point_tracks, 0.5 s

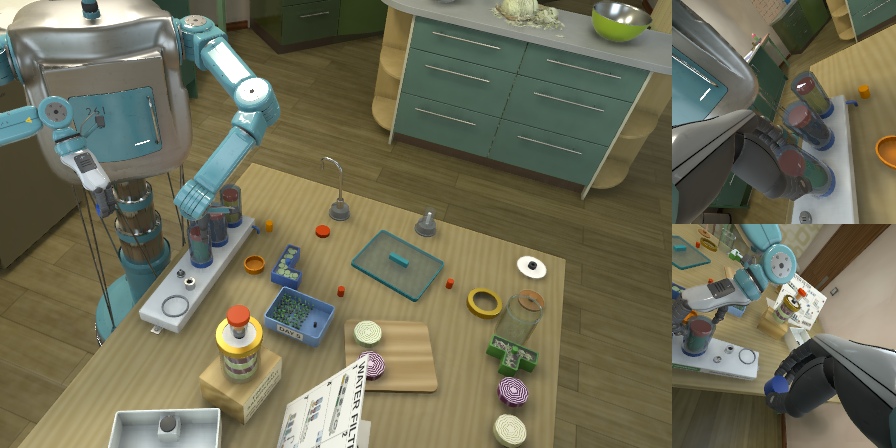R -530 -41 1225, -9 72 69, 65 57 -50, 22, tips 16 25 124, 21 63 125, 4 63 125. L -350 14 1380, -9 72 69, 35 67 -65, 56, tips 21 -9 125, 18 -81 125, 2 -79 125. Base. Camera 1146, 9 -72 -69
0: (91.1, 163.4, 1.142)
1: (98.8, 200.1, 1.235)
2: (106.8, 210.3, 1.214)
3: (0.016, 0.025, 0.124)
4: (0.021, 0.063, 0.125)
5: (0.004, 0.063, 0.125)
10: (195.0, 193.1, 1.297)
11: (201.8, 238.6, 1.355)
12: (196.3, 218.6, 1.404)
13: (0.021, -0.009, 0.125)
14: (0.018, -0.081, 0.125)
15: (0.002, -0.079, 0.125)
base: (0.000, 0.000, 0.000)

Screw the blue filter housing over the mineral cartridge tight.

0: (91.1, 163.4, 1.142)
1: (100.2, 201.8, 1.232)
2: (105.4, 208.5, 1.218)
3: (0.018, 0.041, 0.120)
4: (0.020, 0.052, 0.122)
5: (0.004, 0.058, 0.124)
10: (194.8, 192.8, 1.298)
11: (210.3, 236.1, 1.364)
12: (187.5, 220.1, 1.397)
13: (0.017, -0.006, 0.125)
14: (0.020, -0.086, 0.125)
15: (0.003, -0.086, 0.125)
